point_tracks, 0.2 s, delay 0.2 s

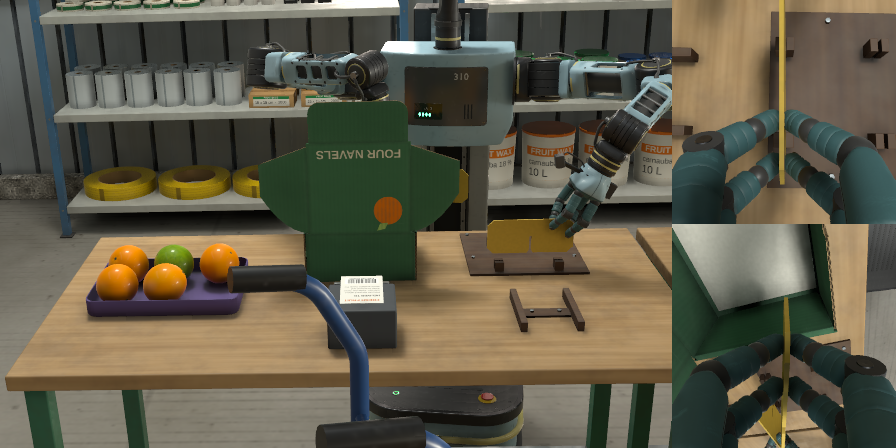R 122 -106 1927, 27 92 28, 28 -35 89, 0, tips 19 -5 131, 19 8 131, -19 7 130, -19 -6 130. L 450 3 1853, -47 82 34, 2 -37 93, 0, tips 19 5 131, 19 -8 131, -19 -7 131, -19 6 130. Base. Camera 792, -3 -93 -36
0: (378.7, 116.6, 1.894)
1: (392.8, 173.2, 1.918)
2: (394.9, 170.2, 1.936)
3: (0.019, -0.005, 0.131)
4: (0.019, 0.008, 0.131)
5: (-0.019, 0.007, 0.130)
6: (-0.019, -0.006, 0.130)
10: (594.7, 174.5, 1.813)
11: (559.7, 222.9, 1.862)
12: (561.8, 226.6, 1.844)
13: (0.019, 0.005, 0.131)
14: (0.019, -0.008, 0.131)
15: (-0.019, -0.007, 0.131)
16: (-0.019, 0.006, 0.130)
base: (0.000, 0.000, 0.000)

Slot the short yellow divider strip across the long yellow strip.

0: (378.8, 116.6, 1.894)
1: (392.9, 173.2, 1.918)
2: (395.0, 170.3, 1.936)
3: (0.019, 0.006, 0.125)
4: (0.019, -0.011, 0.121)
5: (-0.019, -0.010, 0.121)
6: (-0.019, 0.011, 0.121)
10: (573.6, 132.5, 1.817)
11: (539.4, 183.5, 1.856)
12: (543.1, 186.8, 1.838)
13: (0.019, -0.007, 0.125)
14: (0.019, 0.011, 0.121)
15: (-0.019, 0.011, 0.121)
16: (-0.019, -0.010, 0.122)
